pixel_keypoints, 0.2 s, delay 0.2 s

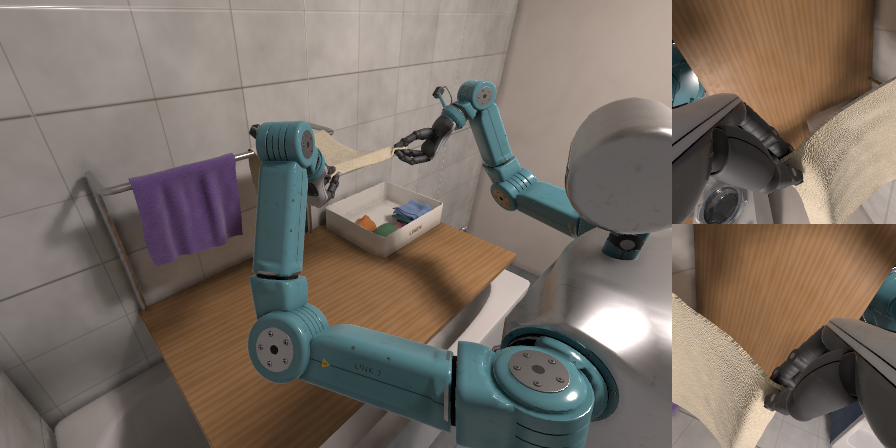R 157 -182 828, -95 24 -20, 10 84 54, 0, tips 14 36 125, 22 49 125, 5 48 126. L -13 -102 697, 39 -40 83, 2 -90 -44, 0, tips 14 -38 125, 21 -50 126, 4 -49 126. Base. Camera 762, -1 -86 -51

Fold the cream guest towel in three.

R604376501562384501562395501t502514496i498491496m500494497 L466454501493419501493433501t503485495i499510496m501506497 B439500500
